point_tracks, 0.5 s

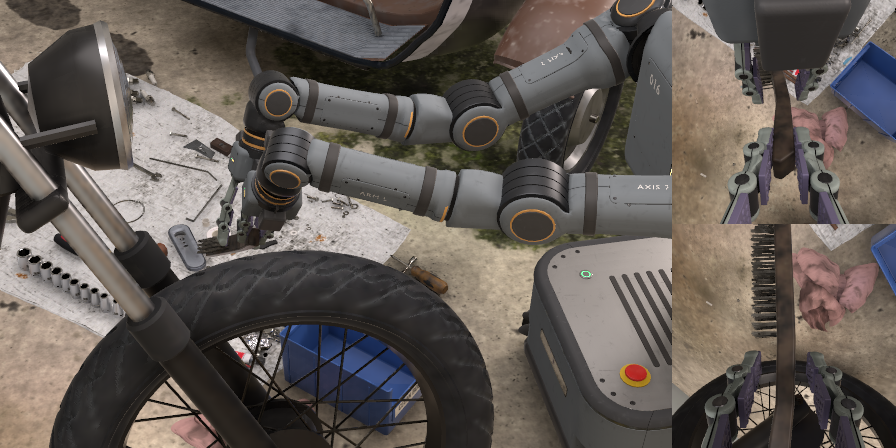R -150 16 1752, -25 91 33, 92 11 37, 40. L -123 12 1673, -28 44 86, 96 10 26, 16. Camera 1576, -1 -75 -66
0: (256.3, 162.3, 1.713)
1: (220.9, 231.4, 1.741)
2: (257.3, 235.6, 1.763)
10: (270.9, 194.5, 1.570)
11: (264.2, 232.4, 1.678)
12: (240.6, 230.2, 1.668)

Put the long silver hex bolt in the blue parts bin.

0: (270.8, 131.5, 1.738)
1: (236.0, 199.9, 1.769)
2: (271.0, 203.4, 1.793)
10: (270.8, 194.4, 1.570)
11: (258.8, 231.7, 1.675)
12: (245.5, 230.4, 1.670)
